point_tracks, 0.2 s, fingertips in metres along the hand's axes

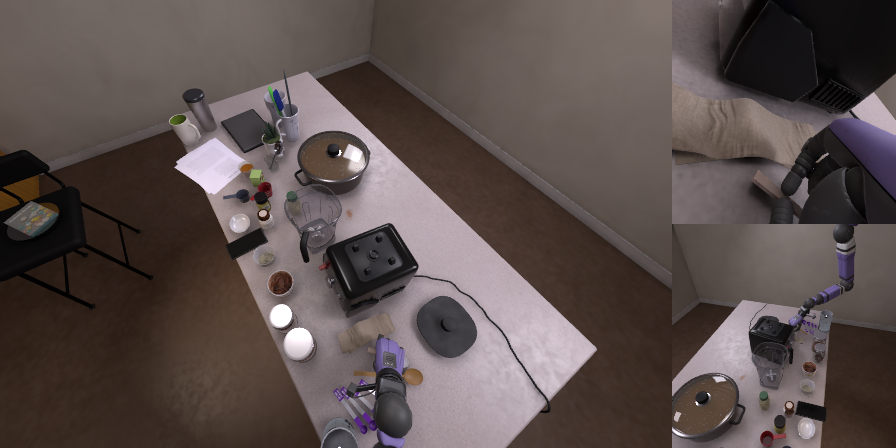R 128 387 743, 1 47 88, 22 -86 46, 0, tips 18 38 103, 20 57 103, 7 32 74, -8 29 68, -17 31 59. Base. Camera 842, 0 -51 -86
0: (384.4, 351.6, 0.638)
1: (377.1, 356.0, 0.739)
2: (378.1, 348.7, 0.748)
3 thumb: (0.018, 0.038, 0.103)
4 index: (0.020, 0.057, 0.103)
5 middle: (0.007, 0.032, 0.074)
6 ring: (-0.008, 0.029, 0.068)
7 little: (-0.017, 0.031, 0.059)
base: (0.000, 0.000, 0.000)

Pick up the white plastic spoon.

0: (386.3, 350.6, 0.619)
1: (378.5, 354.9, 0.721)
2: (379.5, 347.3, 0.730)
3 thumb: (0.018, 0.040, 0.101)
4 index: (0.021, 0.053, 0.101)
5 middle: (0.007, 0.032, 0.072)
6 ring: (-0.008, 0.029, 0.065)
7 little: (-0.016, 0.031, 0.059)
base: (0.000, 0.000, -0.001)
